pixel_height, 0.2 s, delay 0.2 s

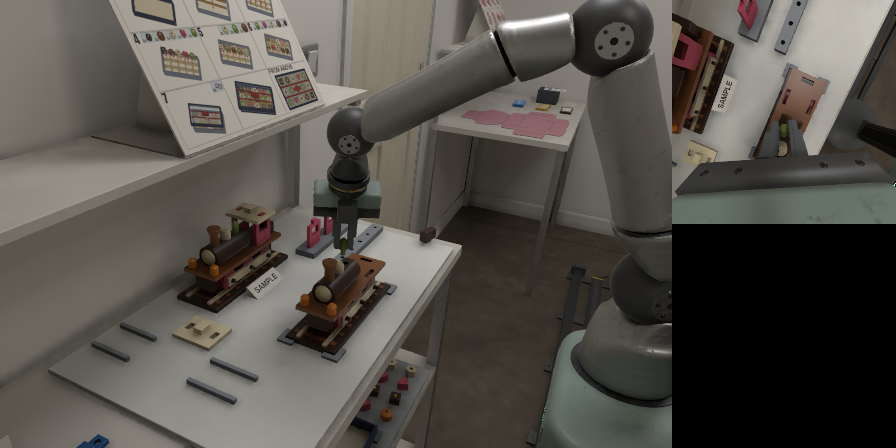R 32 437 857, -1 97 26, 100 0 2, 13. Base. Camera 591, 2 43 90, 100 -4 0

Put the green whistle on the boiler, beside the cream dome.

R345245151499496499496
